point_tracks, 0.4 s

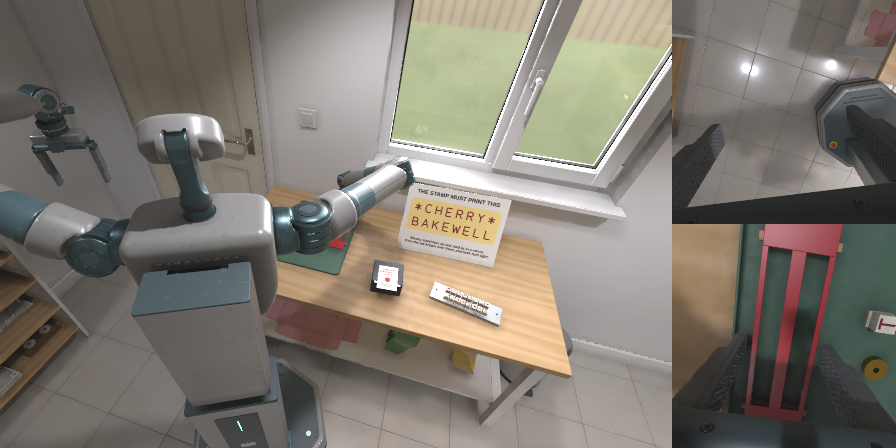R 38 7 1601, -4 74 67, -96 -22 18, 76. L -808 -143 1080, -4 74 67, 98 -9 16, 128. Base. Camera 1112, 4 -74 -67
0: (344.4, 204.8, 1.520)
1: (352.8, 226.6, 1.593)
2: (333.2, 222.2, 1.610)
10: (63.5, 144.8, 0.999)
11: (107.6, 176.7, 1.092)
12: (56.7, 180.0, 1.069)
base: (0.000, 0.000, 0.000)

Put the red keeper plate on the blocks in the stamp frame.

0: (344.6, 205.0, 1.521)
1: (348.3, 225.7, 1.597)
2: (337.9, 223.4, 1.606)
